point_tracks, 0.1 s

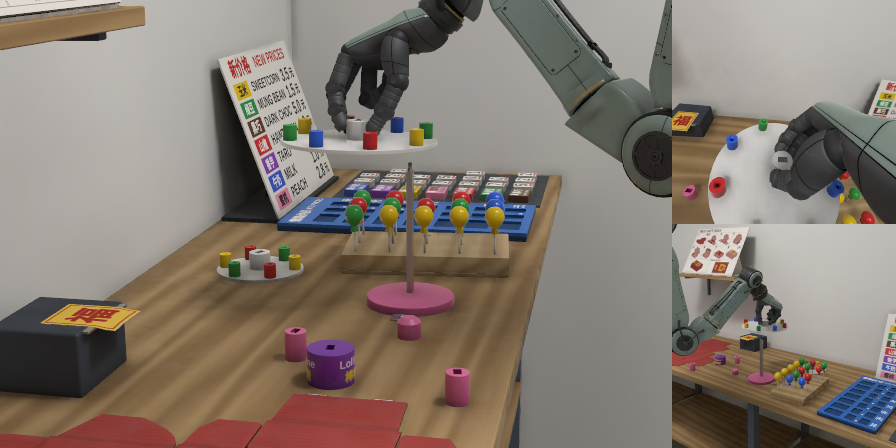R 32 -133 1462, -22 97 -10, -82 -13 56, 24, tips 20 35 148, 31 78 149, 9 79 149, -14 52 68. Base. Camera 1324, -2 -97 -24
0: (379.9, 33.3, 1.474)
1: (373.7, 122.3, 1.449)
2: (345.8, 119.6, 1.474)
3: (0.020, 0.035, 0.148)
4: (0.031, 0.078, 0.149)
5: (0.009, 0.079, 0.149)
6: (-0.014, 0.052, 0.068)
base: (0.000, 0.000, 0.000)

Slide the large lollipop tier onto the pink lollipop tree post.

0: (409.7, 26.0, 1.484)
1: (400.3, 113.8, 1.464)
2: (381.8, 112.3, 1.479)
3: (0.021, 0.056, 0.142)
4: (0.029, 0.068, 0.147)
5: (0.008, 0.067, 0.145)
